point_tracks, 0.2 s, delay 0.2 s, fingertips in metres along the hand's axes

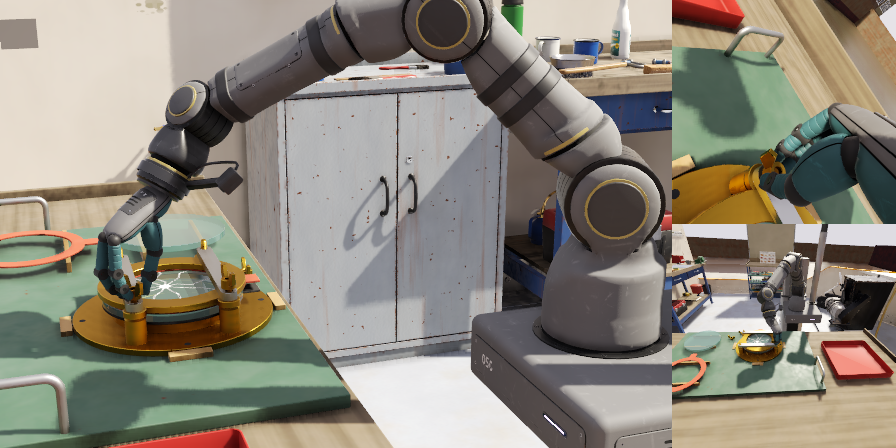R -232 74 1111, 1 96 29, -79 18 -59, 9, tips 13 28 104, 17 50 105, 3 50 106. Base. Camera 476, -1 -96 -29
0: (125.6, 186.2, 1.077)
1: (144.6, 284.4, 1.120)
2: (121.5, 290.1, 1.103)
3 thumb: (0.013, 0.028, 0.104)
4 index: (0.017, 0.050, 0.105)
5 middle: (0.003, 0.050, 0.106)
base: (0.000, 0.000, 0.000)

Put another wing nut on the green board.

0: (125.1, 185.8, 1.077)
1: (139.9, 284.7, 1.118)
2: (125.4, 289.2, 1.104)
3 thumb: (0.014, 0.041, 0.100)
4 index: (0.017, 0.040, 0.102)
5 middle: (0.004, 0.044, 0.103)
